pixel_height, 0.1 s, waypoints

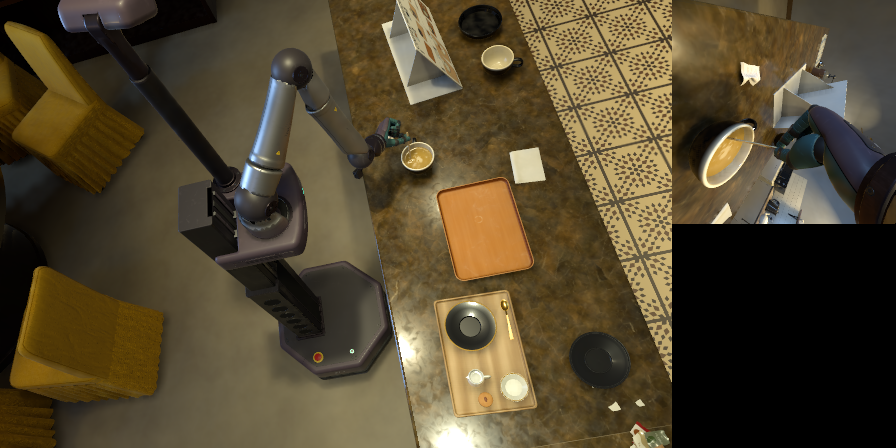R -78 1396 949, 81 55 20, -33 14 93, 0, tips 15 38 125, 17 51 125, 6 45 65, -10 42 57, -22 41 52. Base. Camera 1532, -19 89 42, 98 21 0

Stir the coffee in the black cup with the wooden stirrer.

R409129135500500500501t501508498i501494497m500500500r500500500l501499501 B500500500
